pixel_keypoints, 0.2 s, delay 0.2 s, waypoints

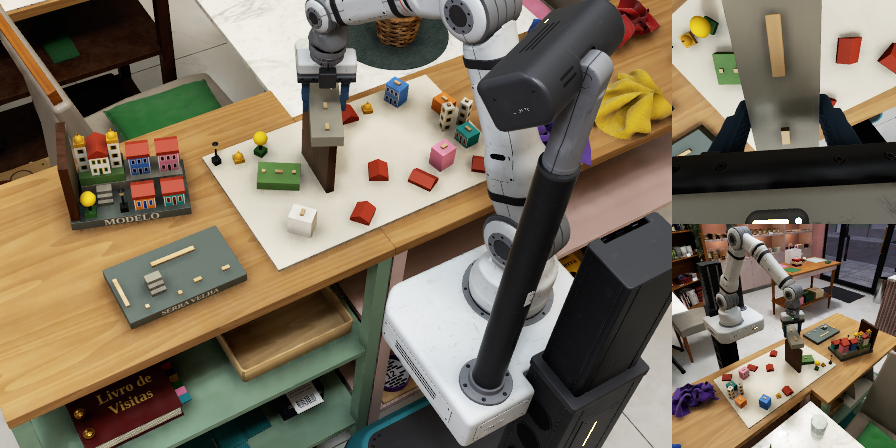R -23 -237 1795, -5 65 76, 100 -2 8, 62. Base. Camera 1437, 5 -64 -76

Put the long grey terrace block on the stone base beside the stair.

R450288482434369477465349489
